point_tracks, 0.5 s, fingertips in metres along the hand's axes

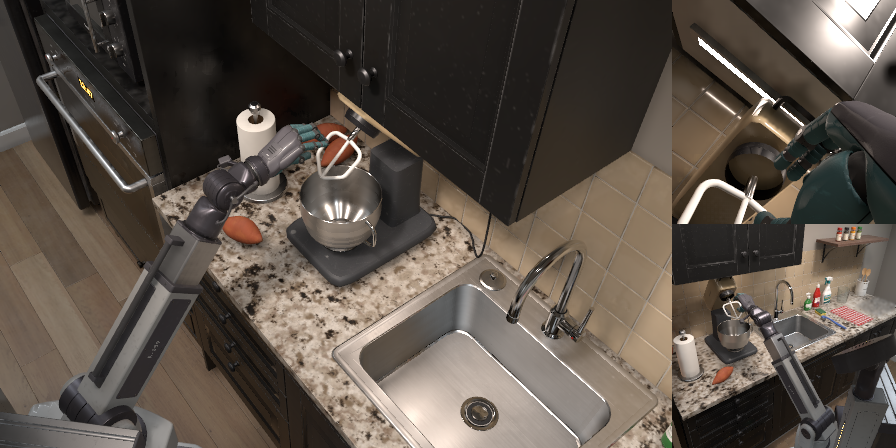R -55 -173 1579, 69 -3 73, 42 -81 -42, 38, tips 15 21 122, 21 74 123, 4 74 123, -13 75 120, -28 76 107. Camera 2321, 0 -68 -73
0: (268.8, 140.7, 1.491)
1: (304.8, 155.0, 1.591)
2: (315.4, 132.4, 1.567)
3 thumb: (0.015, 0.021, 0.122)
4 index: (0.021, 0.074, 0.123)
5 middle: (0.004, 0.074, 0.123)
6 ring: (-0.013, 0.075, 0.120)
7 little: (-0.028, 0.076, 0.107)

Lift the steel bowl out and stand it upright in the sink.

0: (261.8, 165.8, 1.531)
1: (288.5, 189.2, 1.635)
2: (303.1, 168.7, 1.622)
6 ring: (-0.013, 0.075, 0.119)
7 little: (-0.028, 0.076, 0.108)
